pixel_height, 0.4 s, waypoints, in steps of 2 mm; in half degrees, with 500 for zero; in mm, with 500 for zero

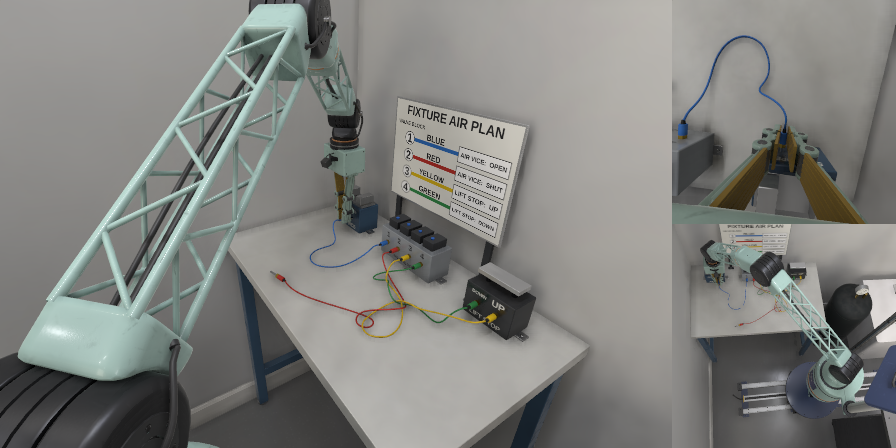R 25 579 1131, 0 100 0, -53 1 85, 13. Camera 1485, 0 48 88, 100 0 0

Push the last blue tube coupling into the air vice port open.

R347213453501500499495
